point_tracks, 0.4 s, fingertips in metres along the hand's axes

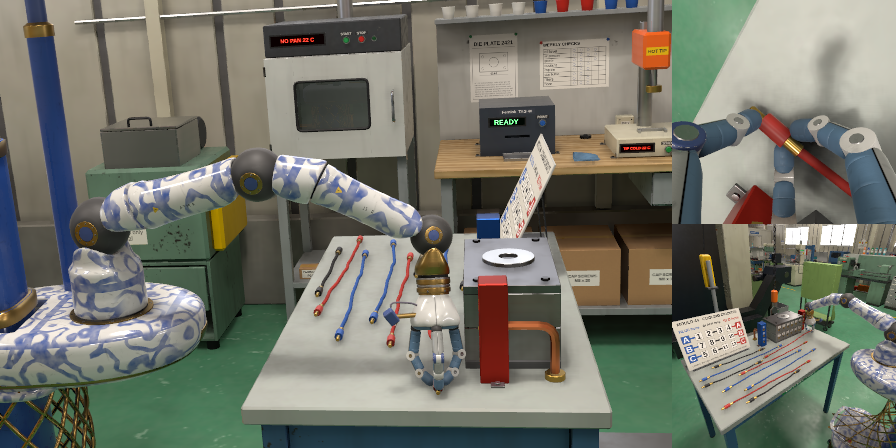R 178 271 1550, 4 100 -3, 6 3 100, 23, tips 0 -30 146, 12 8 145, -13 7 144. Base. Camera 1525, -6 -96 -26
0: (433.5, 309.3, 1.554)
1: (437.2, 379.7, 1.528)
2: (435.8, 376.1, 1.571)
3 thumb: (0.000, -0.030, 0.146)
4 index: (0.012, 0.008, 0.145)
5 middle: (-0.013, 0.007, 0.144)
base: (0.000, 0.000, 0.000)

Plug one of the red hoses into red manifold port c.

0: (432.8, 308.1, 1.573)
1: (436.2, 376.6, 1.537)
2: (435.4, 376.7, 1.565)
3 thumb: (0.000, -0.021, 0.144)
4 index: (0.004, 0.003, 0.141)
5 middle: (-0.006, 0.003, 0.142)
